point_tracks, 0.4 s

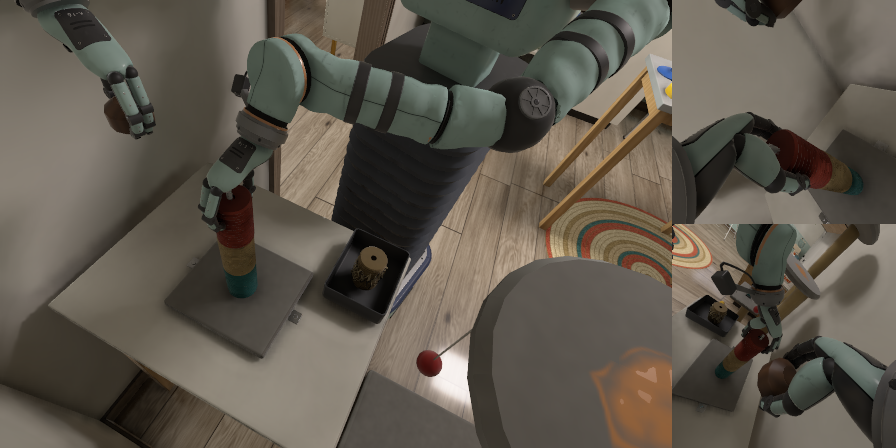R -252 -134 425, -15 60 79, 71 62 -34, 45, tips 13 10 104, 18 68 105, 3 67 106. L -150 -24 501, -15 60 79, 56 -61 56, 51, tips 14 -7 104, 18 -71 105, 3 -70 105. Base. Camera 672, 15 -59 -79
0: (88.5, 7.7, 0.331)
1: (115.9, 100.9, 0.436)
2: (142.9, 127.9, 0.414)
3: (0.013, 0.010, 0.104)
4: (0.018, 0.068, 0.105)
5: (0.003, 0.067, 0.106)
10: (221.9, 141.8, 0.407)
11: (248.2, 193.0, 0.521)
12: (212.5, 221.5, 0.481)
13: (0.014, -0.007, 0.104)
14: (0.018, -0.071, 0.105)
15: (0.003, -0.070, 0.105)
base: (0.000, 0.000, 0.000)

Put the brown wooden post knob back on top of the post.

0: (88.3, 7.5, 0.330)
1: (118.8, 103.8, 0.433)
2: (139.5, 124.5, 0.417)
3: (0.014, 0.024, 0.103)
4: (0.017, 0.059, 0.104)
5: (0.004, 0.063, 0.105)
10: (221.2, 134.4, 0.397)
11: (250.2, 186.5, 0.515)
12: (209.5, 218.6, 0.470)
13: (0.014, -0.002, 0.104)
14: (0.018, -0.076, 0.105)
15: (0.003, -0.076, 0.105)
